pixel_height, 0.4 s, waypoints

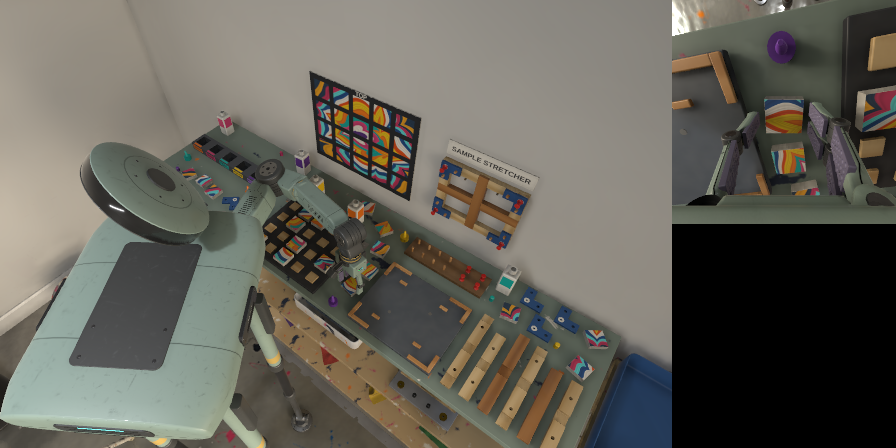R 1 1126 693, 0 100 0, -64 0 76, 62. Base. Camera 1162, -3 77 64, 100 4 0

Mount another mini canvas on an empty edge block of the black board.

R351283023500500500480 B500500500
